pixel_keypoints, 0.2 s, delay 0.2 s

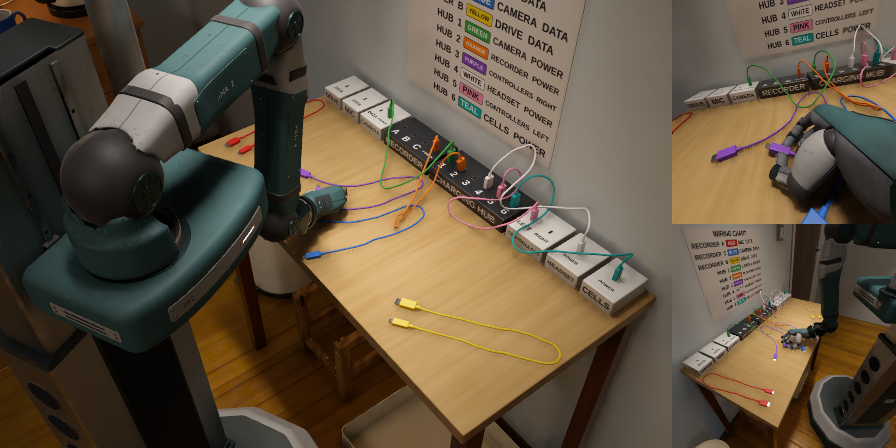R -33 -56 1379, -16 -5 99, 97 -22 15, 1, tips 18 36 106, 18 59 107, 6 45 64. Base. Camera 897, -5 -73 -68

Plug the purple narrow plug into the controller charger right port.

R491457498479457498486455497t502515492i503486492m500500500 B500500500
